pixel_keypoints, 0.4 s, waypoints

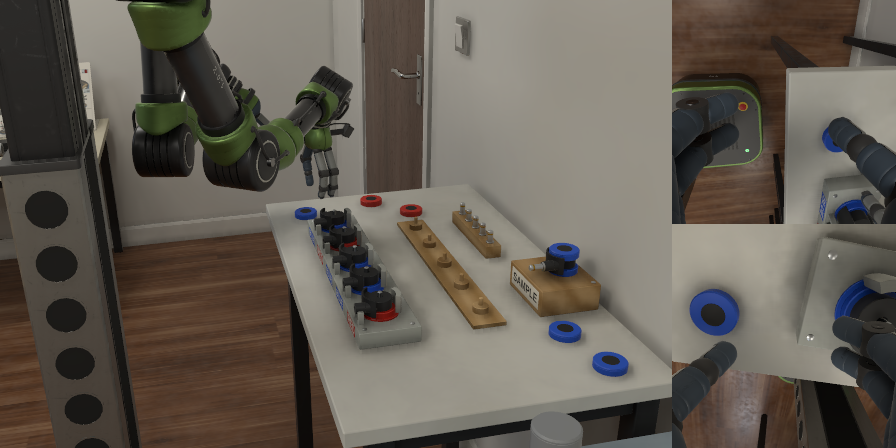R -40 -85 1681, 3 92 38, 45 33 -83, 65, tips 0 -42 145, 12 41 147, -12 40 147. L -200 -168 1809, 17 90 39, 98 -20 4, 61, tips 0 40 145, 12 -39 147, -12 -39 146. Base. Camera 1510, -3 -92 -39

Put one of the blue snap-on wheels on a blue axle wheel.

R465366544460433544476451543t500500500i500500500m500500500 L404319500434387500397398500t500500500i500500500m500500500 B500500500
